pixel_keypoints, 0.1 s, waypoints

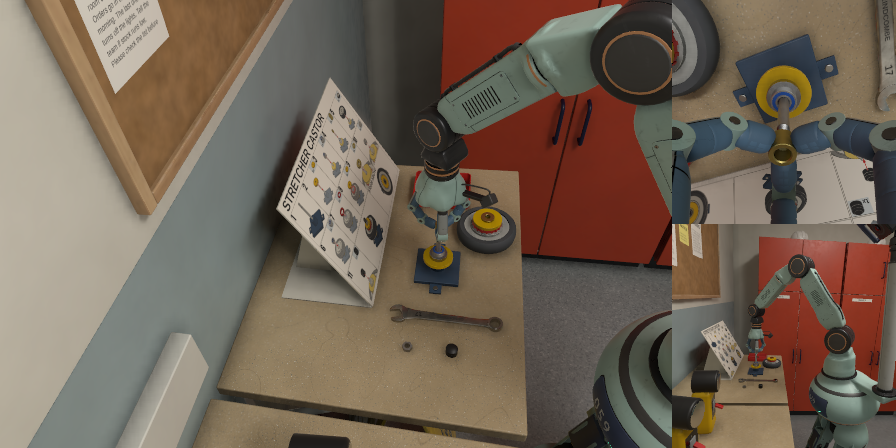R 199 10 1035, 11 69 72, -88 40 -26, 12, tips 0 -15 131, 12 7 131, -11 6 131. Base. Camera 886, -11 -69 -71

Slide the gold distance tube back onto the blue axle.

R603441503606505502597512505t500508495i489493492m511494492 B500500500
